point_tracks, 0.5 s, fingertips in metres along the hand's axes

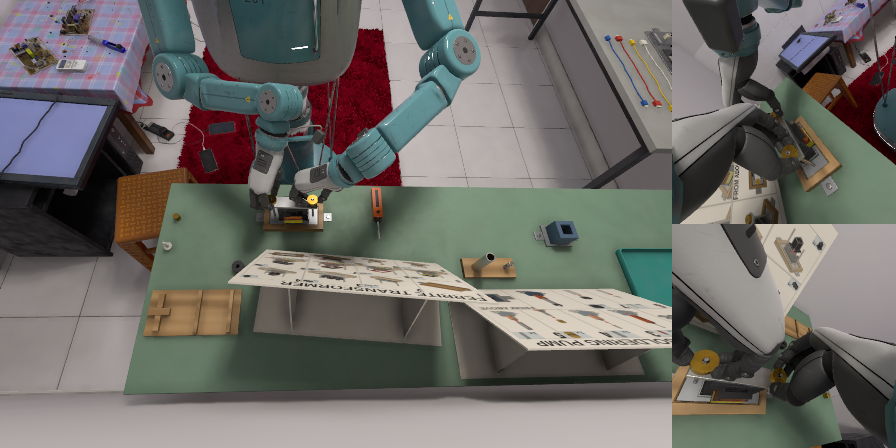R -150 -59 747, -6 42 91, -45 80 -40, 16, tips 13 31 123, 24 62 124, 6 62 124. L -54 -58 751, -6 42 91, 100 2 6, 17, tips 15 -30 124, 23 -63 125, 6 -62 125. Base. Camera 1558, 6 -42 -90
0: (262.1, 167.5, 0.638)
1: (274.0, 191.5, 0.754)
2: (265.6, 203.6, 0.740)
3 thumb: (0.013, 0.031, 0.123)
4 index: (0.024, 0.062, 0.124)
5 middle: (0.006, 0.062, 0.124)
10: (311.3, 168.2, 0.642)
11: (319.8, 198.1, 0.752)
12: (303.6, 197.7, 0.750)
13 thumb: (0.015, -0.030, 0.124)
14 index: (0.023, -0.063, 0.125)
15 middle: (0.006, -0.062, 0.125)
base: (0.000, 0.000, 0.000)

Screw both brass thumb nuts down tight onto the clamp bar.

0: (261.8, 167.7, 0.637)
1: (272.1, 193.8, 0.750)
2: (266.8, 201.6, 0.741)
3 thumb: (0.014, 0.033, 0.123)
10: (310.9, 168.1, 0.641)
11: (316.3, 198.1, 0.750)
12: (306.2, 197.8, 0.749)
13 thumb: (0.015, -0.033, 0.123)
14 index: (0.023, -0.062, 0.124)
15 middle: (0.006, -0.062, 0.124)
